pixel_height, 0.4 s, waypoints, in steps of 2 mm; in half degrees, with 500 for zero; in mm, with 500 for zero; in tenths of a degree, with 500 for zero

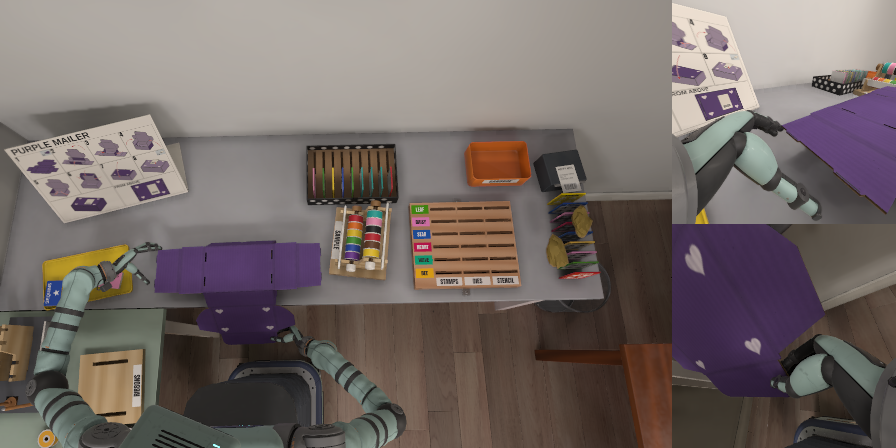R -223 1525 38, -96 21 -18, -3 54 84, 0, tips 13 34 104, 17 44 105, 3 44 105. L -577 1343 252, 74 66 -14, -22 4 -97, 81, tips 13 18 99, 18 -90 104, 4 -93 104. Base. Camera 2206, -1 96 27, 100 1 0

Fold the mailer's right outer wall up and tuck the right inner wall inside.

R272337348494501498500t503524488i499484492m501493496 L153263432500500500490t500490504i500519501m500520501 B500500500
